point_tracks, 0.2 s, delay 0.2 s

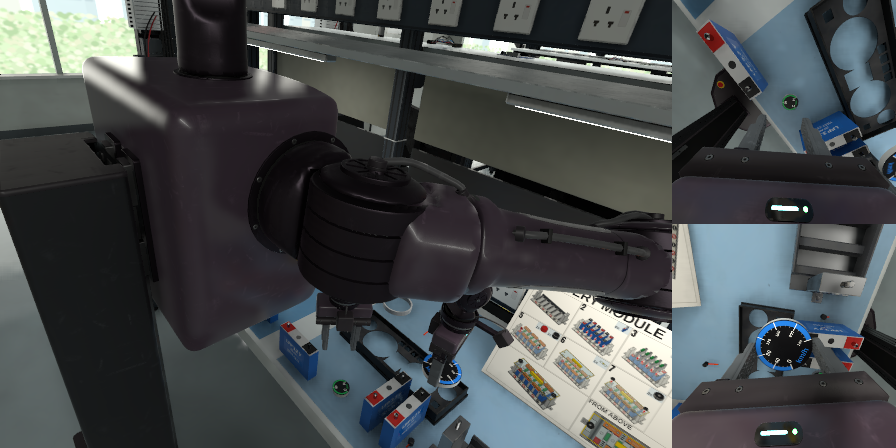R 222 296 797, -9 87 48, -60 34 -72, 79. L 7 258 829, -9 87 48, 99 5 9, 50. Base. Camera 764, 9 -87 -48
0: (455.4, 322.1, 0.740)
1: (450.7, 351.5, 0.833)
2: (431.5, 380.2, 0.762)
10: (343.7, 299.0, 0.772)
11: (354.1, 342.5, 0.832)
12: (322.0, 341.8, 0.826)
base: (0.000, 0.000, 0.000)

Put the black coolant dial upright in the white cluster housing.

0: (455.4, 322.2, 0.739)
1: (449.9, 352.9, 0.829)
2: (432.6, 378.8, 0.765)
10: (346.7, 321.9, 0.792)
11: (356.6, 362.8, 0.852)
12: (325.3, 362.2, 0.846)
